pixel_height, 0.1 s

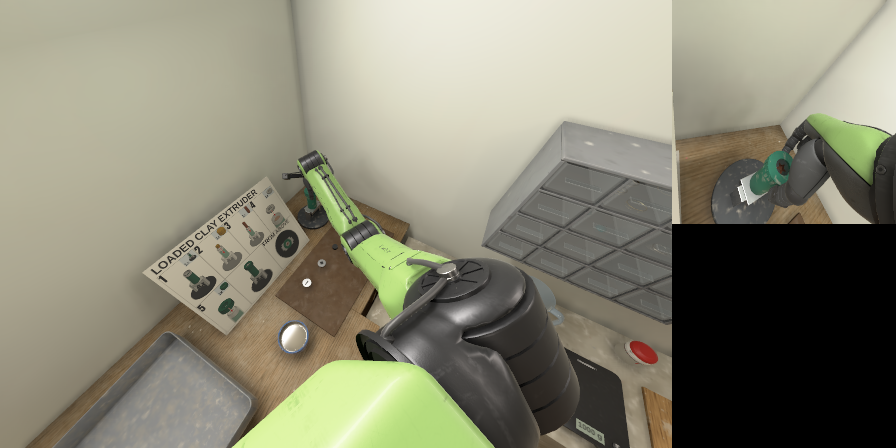R -97 597 639, 0 100 0, -12 0 99, 33, tips 14 13 124, 17 77 125, 6 45 69, -10 42 62. Base. Head -38 52. Camera 754, 0 78 62, 100 0 0

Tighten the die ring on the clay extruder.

R310190157500500500492t481507500i518493500m500500499r500500500 B500500500
